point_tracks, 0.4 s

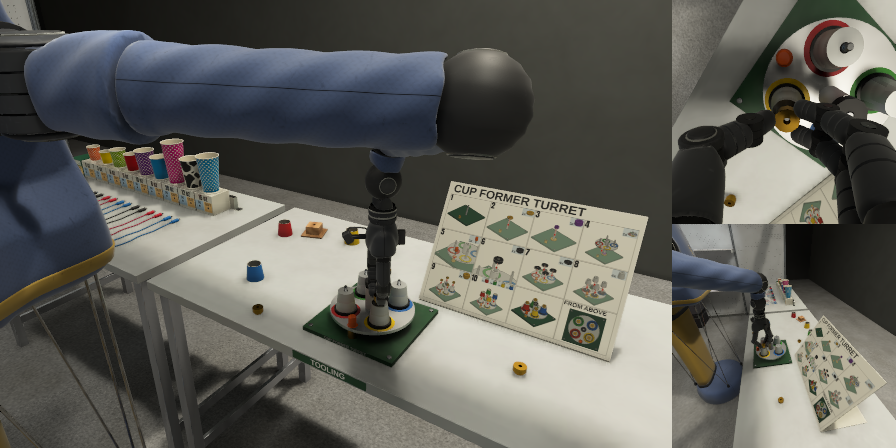R 100 155 1089, 1 92 38, 0 -38 93, 17, tips 0 -20 177, 15 19 178, -15 19 177. Base. Camera 710, -2 -91 -40
0: (380.7, 243.5, 1.043)
1: (380.2, 296.0, 1.072)
2: (378.8, 287.7, 1.106)
3: (0.000, -0.020, 0.177)
4: (0.015, 0.019, 0.178)
5: (-0.015, 0.019, 0.177)
base: (0.000, 0.000, 0.000)

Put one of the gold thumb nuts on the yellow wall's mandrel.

0: (379.0, 243.7, 1.044)
1: (375.0, 293.8, 1.083)
2: (381.2, 290.2, 1.097)
3: (0.000, -0.008, 0.172)
4: (0.015, 0.009, 0.175)
5: (-0.015, 0.011, 0.175)
